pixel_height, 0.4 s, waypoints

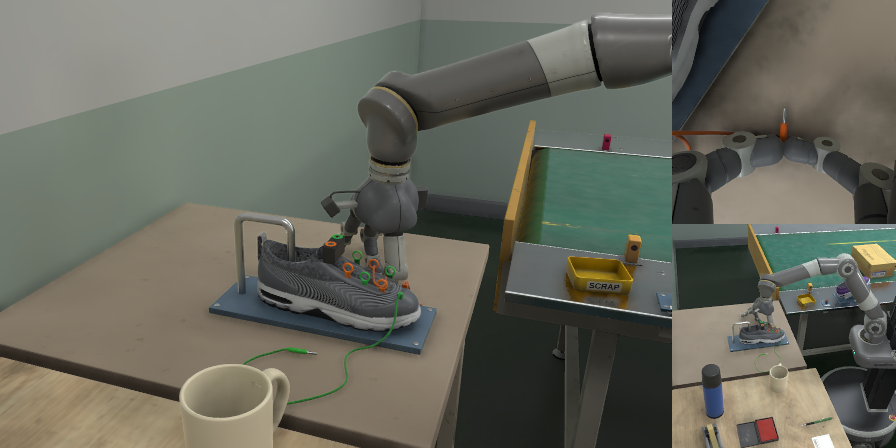R 74 448 884, -4 99 9, -29 -10 95, 0, tips 0 -12 158, 30 114 166, 0 9 160, -30 119 161. Camera 452, 0 37 93, 100 -1 0

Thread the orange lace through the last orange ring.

R379269019503497502500t500518488i500495503m500471478r500488508
